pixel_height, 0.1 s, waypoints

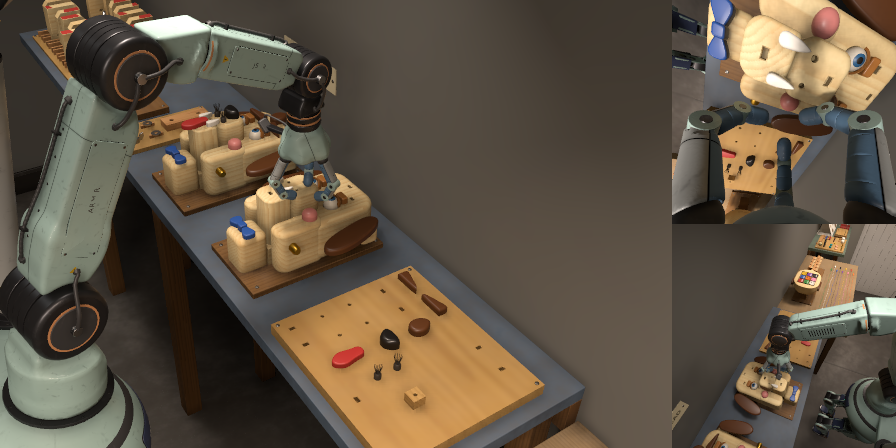R -41 803 1185, 2 100 5, 90 -4 42, 38, tips 0 -27 136, 23 14 136, -23 14 136. Base. Camera 957, 1 59 80, 100 -2 0

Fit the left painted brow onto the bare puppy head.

R305191155500500500603t500450512i547527511m452527511 B500500500
